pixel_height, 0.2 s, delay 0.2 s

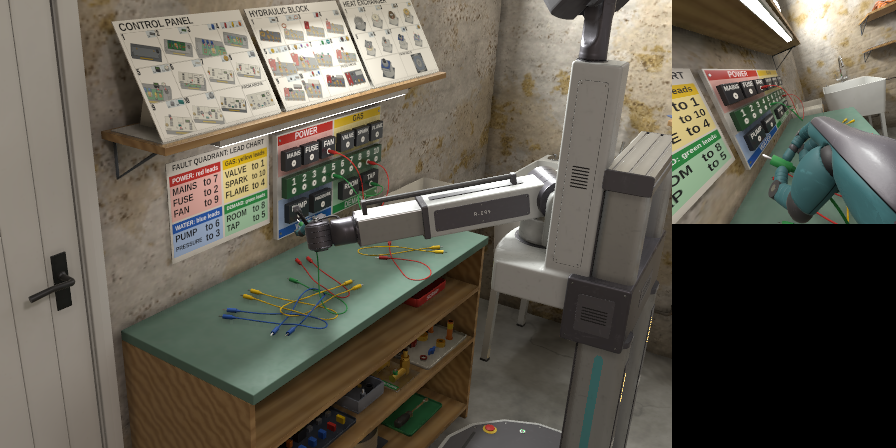R -82 817 2015, -59 50 64, 66 -17 73, 0, tips 19 35 105, 19 58 104, 7 33 70, -7 29 65, -17 31 57. Base. Camera 1027, 1 37 93, 100 -2 0

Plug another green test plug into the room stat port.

R308202299519501515500t500505496i501493496m500500501r500500499l501500501 B500500500
